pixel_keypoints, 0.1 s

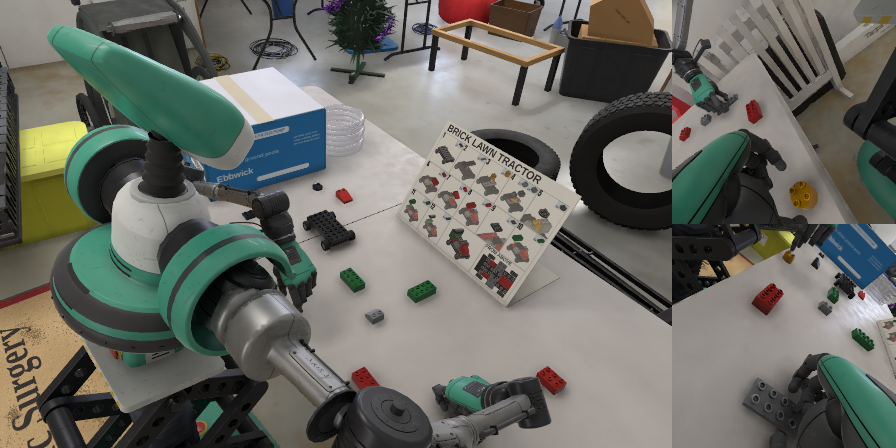R 226 378 971, -1 79 62, -54 -53 66, 29, tips 16 17 107, 16 77 107, 6 44 74, -10 40 66, -21 39 60. L -100 172 1136, -2 79 62, -53 -53 66, 35, tips 15 -12 125, 15 -81 125, 6 -43 75, -10 -40 66, -21 -39 60. Base. Camera 1629, 1 -79 -62

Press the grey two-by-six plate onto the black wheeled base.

R628740500625809503609783498t501506499i501495500m500500500r500500501l500500500 L452554500448602502461628498t500500500i500500500m500500500r500500499l500500500 B500500500
